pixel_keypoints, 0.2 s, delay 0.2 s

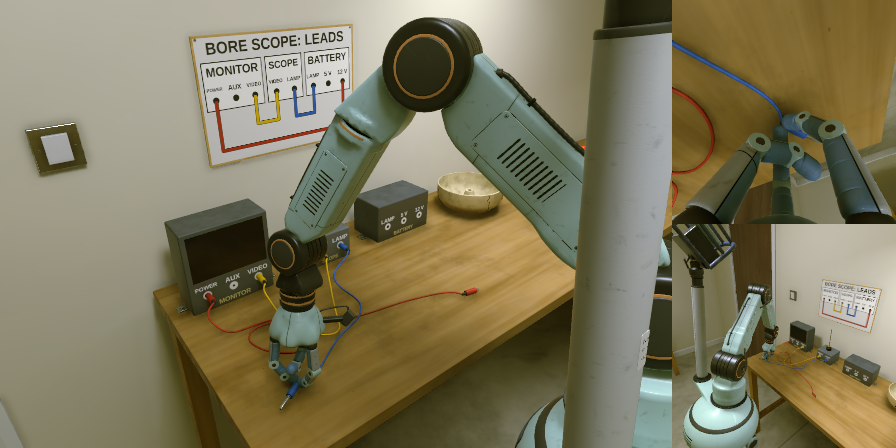R -69 276 818, -3 95 31, -30 29 -91, 13, tips 0 28 100, 9 1 144, -6 -2 142. Base. Camera 629, -3 -89 -45

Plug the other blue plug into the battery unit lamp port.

R464616492466699490460712496t500500500i488500495m515498490 B500500500
